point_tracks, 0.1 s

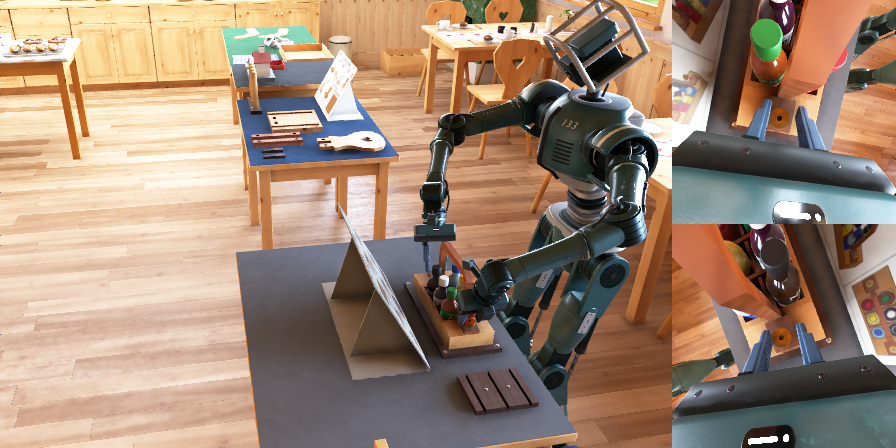R 280 121 1828, 3 100 0, -100 3 -3, 35. L 337 236 1628, -11 56 82, 98 -8 19, 35. Base. Camera 1904, 1 -88 -47
0: (433.3, 223.5, 1.828)
1: (444.3, 265.8, 1.829)
2: (424.8, 266.4, 1.827)
10: (483.8, 294.5, 1.529)
11: (479.6, 315.9, 1.633)
12: (459.0, 318.3, 1.622)
base: (0.000, 0.000, 0.000)

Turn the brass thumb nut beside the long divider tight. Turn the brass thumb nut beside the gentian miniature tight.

0: (436.8, 225.5, 1.822)
1: (447.3, 268.0, 1.823)
2: (428.0, 268.4, 1.822)
10: (478.1, 293.4, 1.535)
11: (474.4, 314.7, 1.639)
12: (454.1, 317.1, 1.629)
